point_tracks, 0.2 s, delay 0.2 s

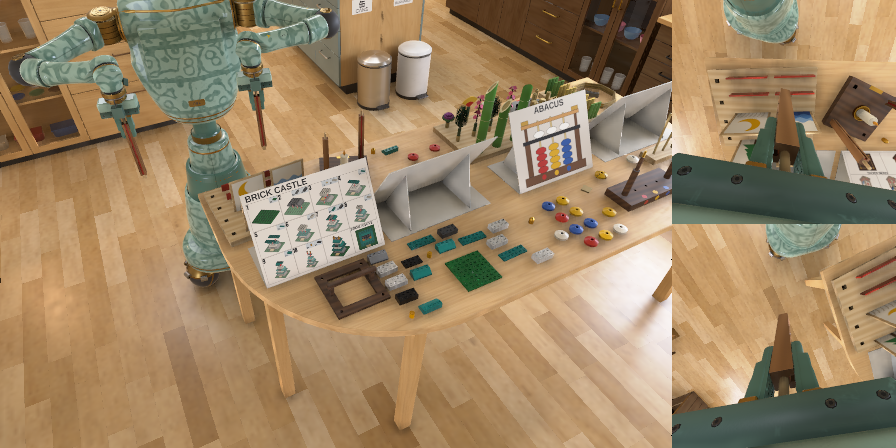R -656 -288 1575, 3 73 69, 97 -19 16, 20. L -265 -401 1687, 2 72 69, 97 -18 16, 19. Base. Camera 1209, -2 -72 -69
0: (115.2, 98.0, 1.492)
1: (121.3, 133.0, 1.572)
2: (134.3, 131.0, 1.578)
10: (252.0, 71.7, 1.604)
11: (262.7, 103.8, 1.690)
12: (251.2, 105.5, 1.684)
base: (0.000, 0.000, 0.000)

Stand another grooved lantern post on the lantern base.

0: (115.4, 97.7, 1.493)
1: (124.7, 132.3, 1.573)
2: (131.2, 131.3, 1.577)
10: (252.3, 71.6, 1.604)
11: (260.1, 104.1, 1.689)
12: (254.2, 105.0, 1.686)
base: (-0.013, 0.063, -0.002)
